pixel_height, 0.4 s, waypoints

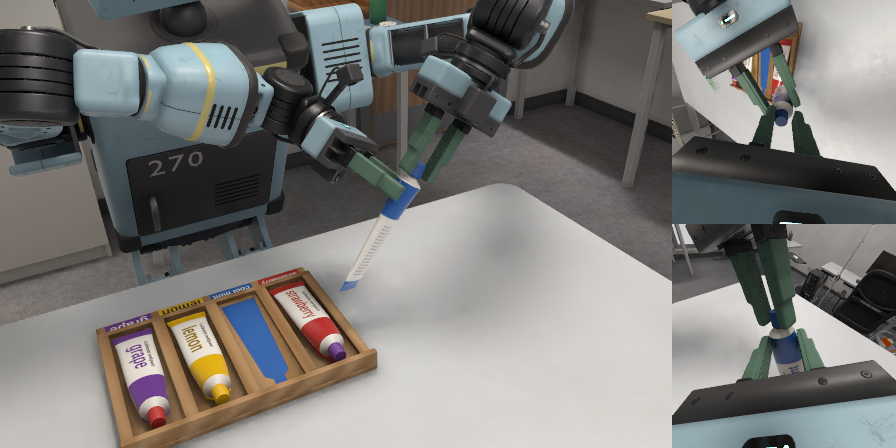R 61 371 695, 72 37 -59, -39 -49 -78, 36. L 87 345 702, -52 82 -24, 77 57 27, 24. Base. Camera 553, -2 51 86, 100 5 0

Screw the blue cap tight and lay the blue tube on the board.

R398189181500500500494 L418167206552418523500 B500500500
